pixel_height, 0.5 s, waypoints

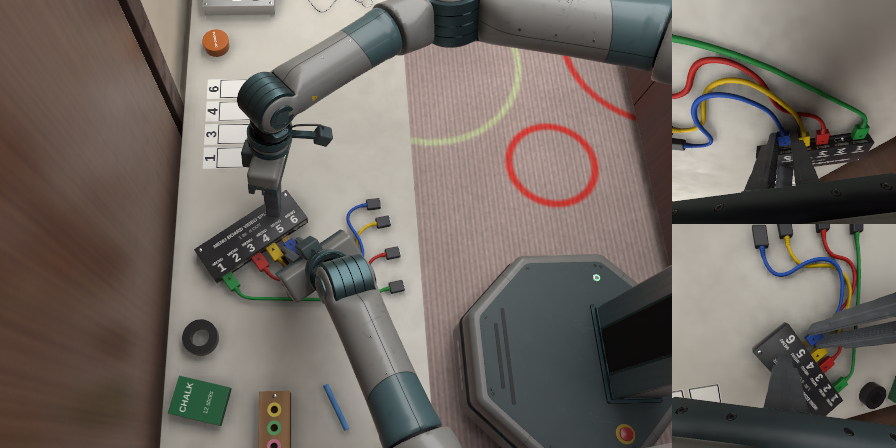R -105 1032 423, -4 97 -26, -15 -26 -95, 0. L -66 1050 353, -33 82 47, -81 0 -59, 19. Camera 1073, 1 93 36, 100 -1 0

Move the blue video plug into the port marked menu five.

R274216015499500500500 L290245020501500501481
